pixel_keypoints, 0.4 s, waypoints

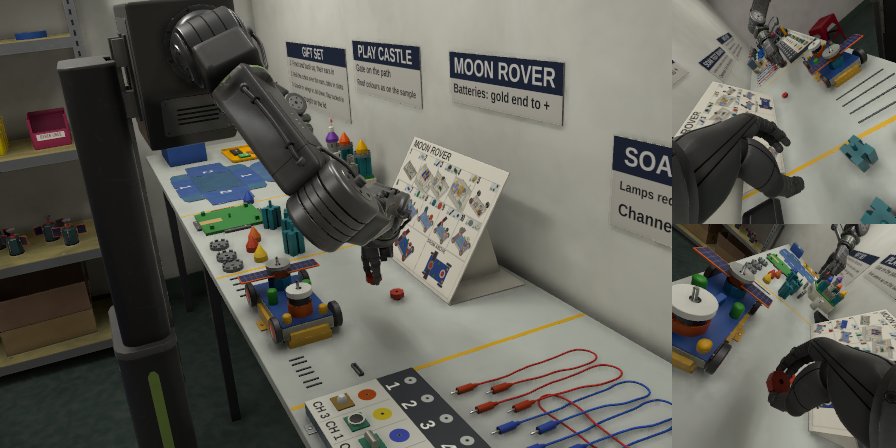R 76 103 1258, 10 93 35, -17 -33 93, 24, tips 13 23 104, 20 60 105, 5 59 105, -8 34 48, -18 35 43. L -63 -114 1673, 9 93 35, -53 -25 81, 42, tips 12 -12 105, 20 -66 105, 5 -66 105, -9 -34 55, -18 -33 50. Base. Camera 1451, -9 -93 -35

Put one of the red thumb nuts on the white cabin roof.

R490472489500563496493555483t502521493i499488497m499489496r499501499l500500500 L470367500469431502482437498t500500500i500500500m500500500r500500500l500500500 B500500500
